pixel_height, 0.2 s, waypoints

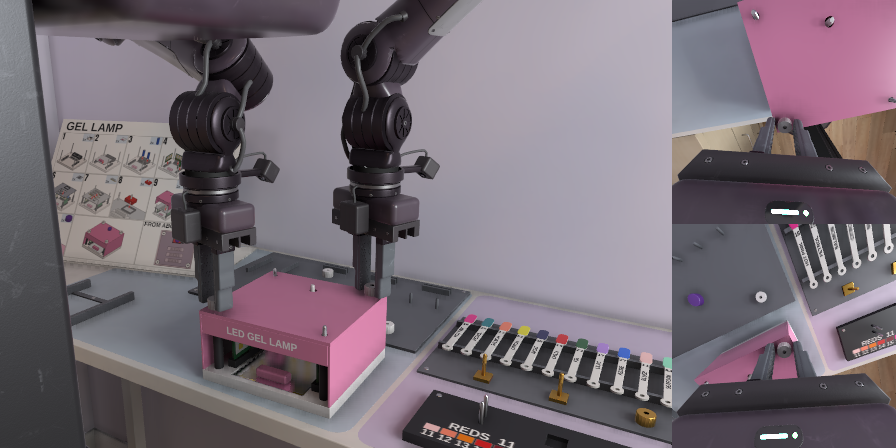R 50 271 694, 0 100 0, 65 0 -76, 26. L -144 270 648, -1 100 -1, 70 -1 -72, 26. Base. Camera 375, 0 27 96, 100 -1 0

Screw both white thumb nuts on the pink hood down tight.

R371282104500443500500 L214295105500443500500 B500500500
